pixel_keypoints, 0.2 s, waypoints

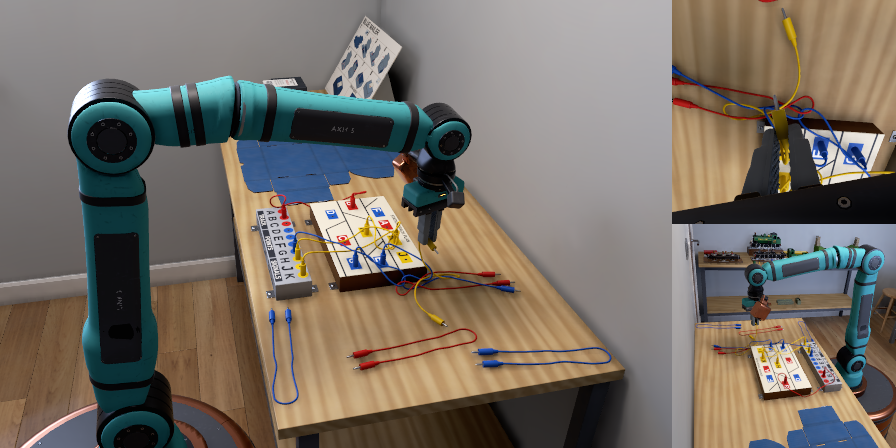R 179 24 1265, -3 83 55, -86 26 -45, 11. Camera 1604, 1 -86 -51

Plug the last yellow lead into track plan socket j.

R595433497591504503582506512
